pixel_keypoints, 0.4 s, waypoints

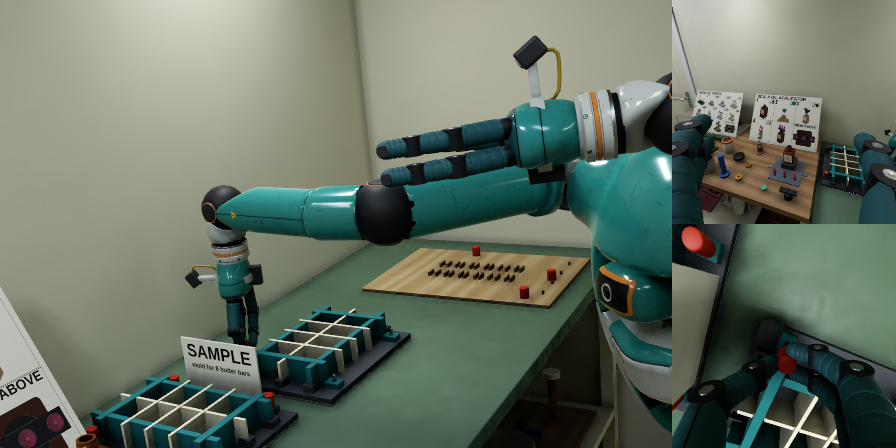R -154 198 1386, 11 96 26, 11 -27 96, 5, tips 0 -12 144, 12 10 146, -12 10 146. L 66 -64 742, -96 12 25, 22 -19 96, 126, tips 0 75 145, 12 -74 147, -12 -74 147. Base. Camera 1394, -11 -96 -25

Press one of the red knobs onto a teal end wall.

R397578499406680503409673499t500522488i500482492m500481491 L707363500
